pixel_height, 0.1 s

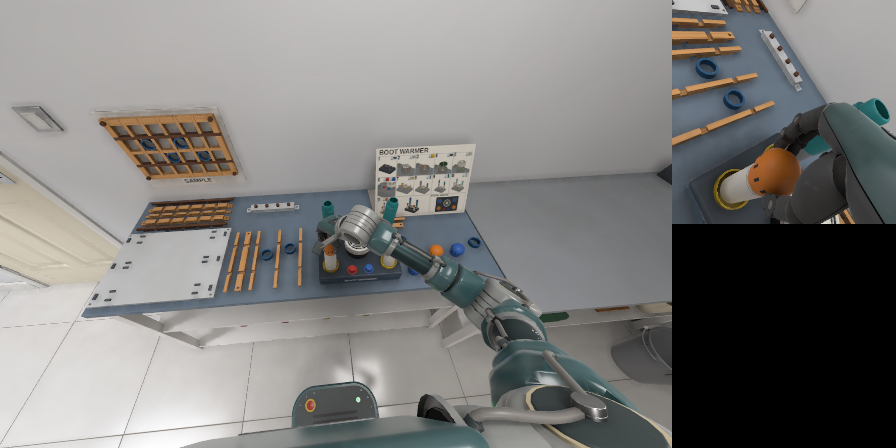R -21 589 387, 0 100 1, -58 -1 81, 42, tips 13 18 124, 24 75 126, 7 75 125, -10 43 56, -22 42 51. Base. Camera 787, 0 78 62, 100 0 0

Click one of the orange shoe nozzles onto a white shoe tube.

R329246185499500500485t506542485i497477494m499479493r500499500l500500500 B500500500
